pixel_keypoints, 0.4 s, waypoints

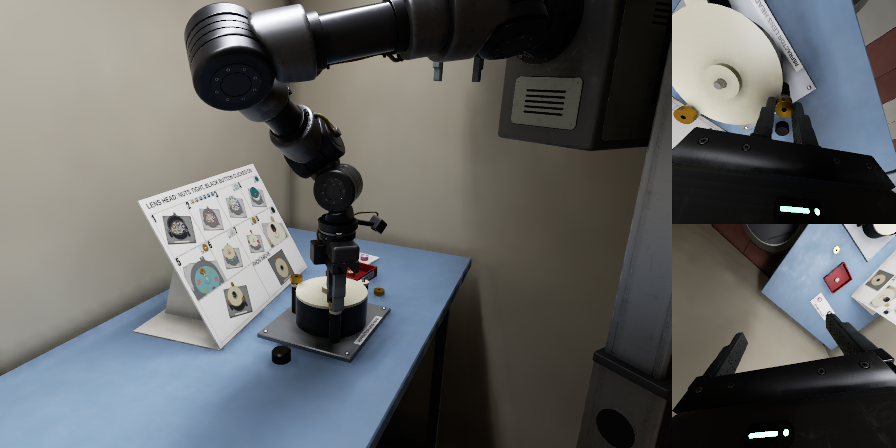R 290 -352 1145, -2 96 29, -88 12 -47, 110. L -1 137 869, -3 96 29, 28 29 -92, 23. Base. Camera 479, 2 -96 -29

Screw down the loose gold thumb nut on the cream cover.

R625198500 L500519500504622492493602507 B500500500
